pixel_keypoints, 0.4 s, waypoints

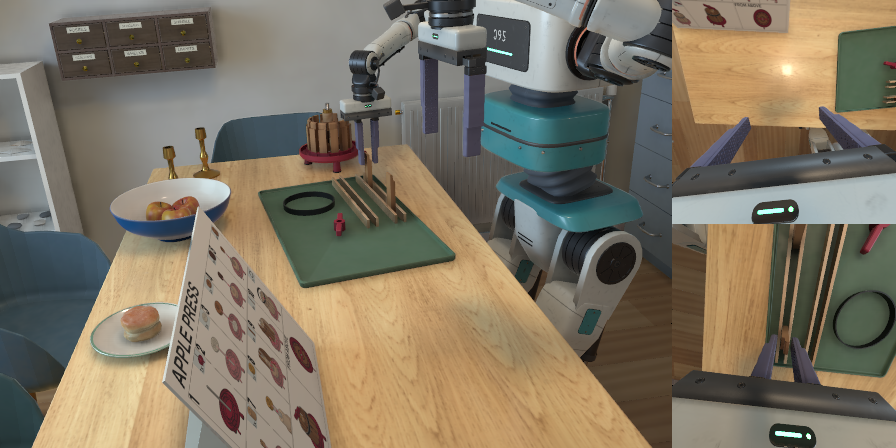R 88 -177 1763, 7 91 40, -97 15 -19, 26. L 176 -136 1000, 6 92 40, -30 -36 88, 128. Base. Camera 640, -6 -92 -40

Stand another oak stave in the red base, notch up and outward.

R529341502539404502523408502 L613250500 B500500500
